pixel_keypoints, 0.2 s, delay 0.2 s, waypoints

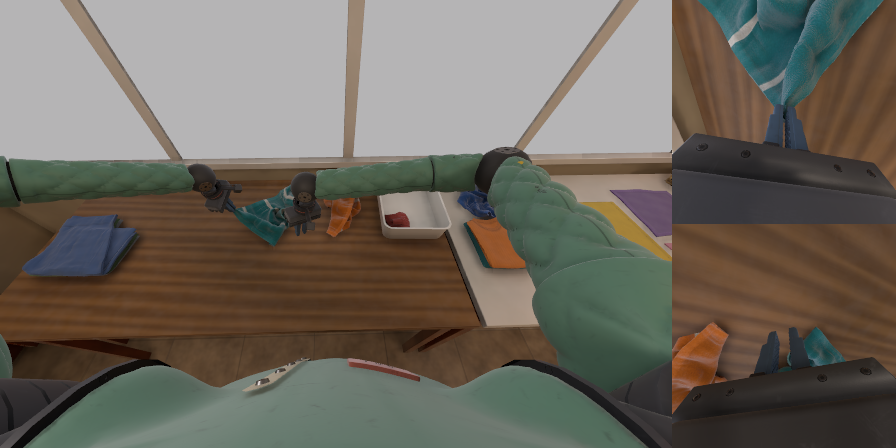R -126 25 802, -19 62 76, -84 29 -45, 15. L -416 -63 892, 4 39 92, -15 91 -38, 5. Base. Head 0 52. Camera 794, 0 -61 -79

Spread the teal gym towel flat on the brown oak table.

R451467476458498485451506483 L379452500394481498397469503 B500499500 E500499
